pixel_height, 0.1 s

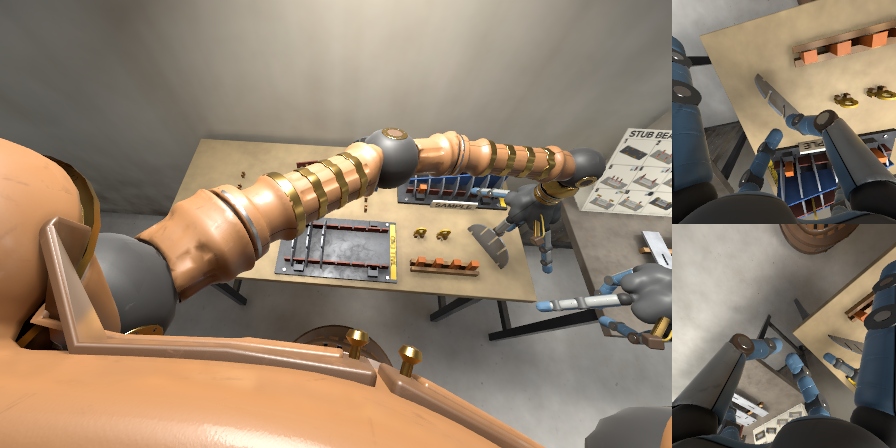R 589 622 114, 0 100 0, 6 0 100, 14, tips 0 -17 179, 144 0 159, 0 17 179, -143 0 160. L 505 729 372, 0 100 0, -89 0 -46, 14, tips 0 17 179, 146 0 158, 0 -17 179, -146 0 158. Base. Head 17 62. Camera 868, 0 88 47, 100 0 0

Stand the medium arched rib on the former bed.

R603311246500500500501t500499500i503500497m500501501r496500496 L504229136500500500499t500500500i501500500m500500500r500500500 B500500500 E500500
